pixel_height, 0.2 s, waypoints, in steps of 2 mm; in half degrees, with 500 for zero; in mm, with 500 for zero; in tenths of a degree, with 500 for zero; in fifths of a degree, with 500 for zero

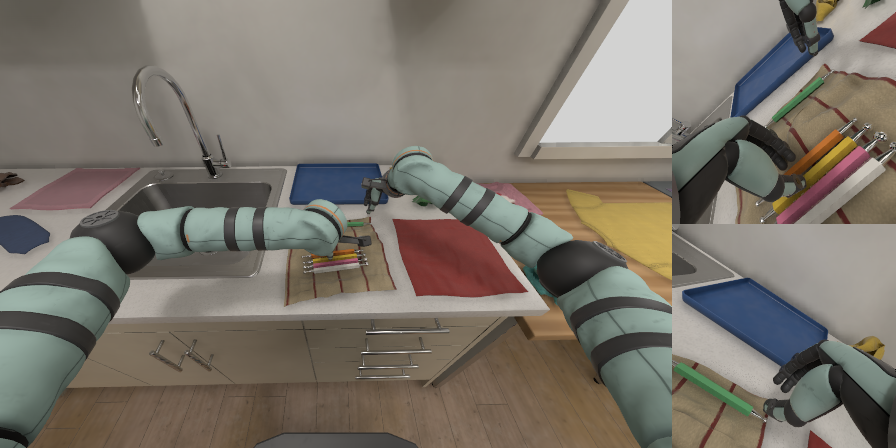R 90 386 482, -27 96 0, 2 0 100, 18, tips 12 24 104, 18 55 105, 4 55 105. L -18 427 360, 7 100 1, 16 0 -99, 17, tips 13 -23 105, 18 -53 105, 3 -53 106. Base. Head 0 35. Camera 1362, 0 68 73, 100 0 0

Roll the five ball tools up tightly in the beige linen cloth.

R368206488500500500501t500500500i500499500m500500500 L328250467500499501503t500501500i500499500m500497500 B500500500
